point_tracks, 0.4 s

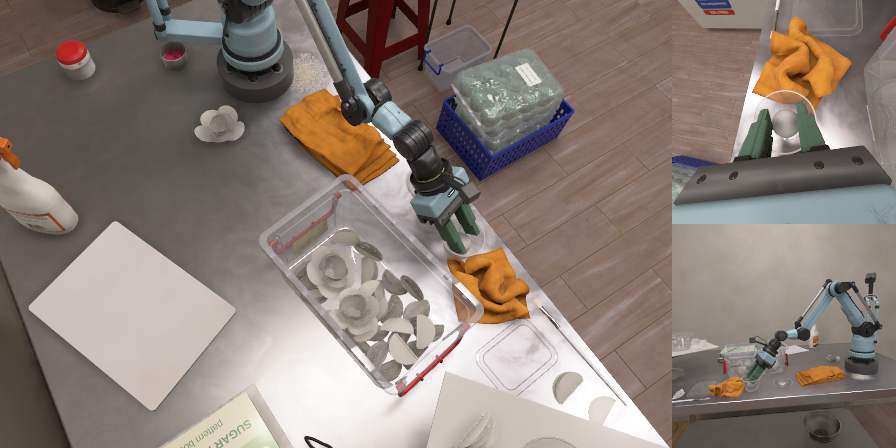R 223 22 966, 48 71 51, -65 68 -35, 34. Camera 922, 2 -44 -90
0: (435.8, 184.4, 0.905)
1: (470.9, 225.4, 0.975)
2: (453.6, 246.4, 0.956)

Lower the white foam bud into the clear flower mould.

0: (436.3, 186.1, 0.905)
1: (470.2, 227.6, 0.976)
2: (454.6, 246.7, 0.959)
